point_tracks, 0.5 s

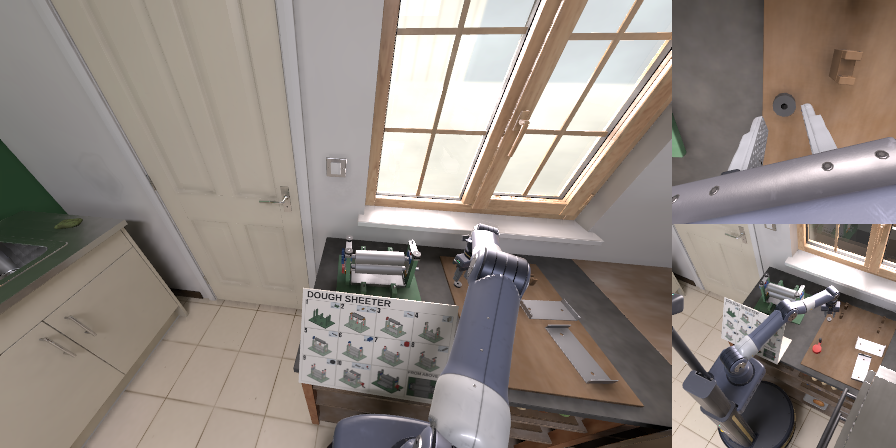R 509 215 908, -1 79 61, 97 -14 20, 40. Base. Camera 798, 0 -79 -61
0: (471.9, 255.2, 0.835)
1: (454.2, 277.4, 0.902)
2: (466.9, 274.6, 0.914)
base: (0.000, 0.000, 0.000)

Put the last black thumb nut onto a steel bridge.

0: (470.3, 258.4, 0.846)
1: (452.9, 280.1, 0.914)
2: (465.5, 277.2, 0.925)
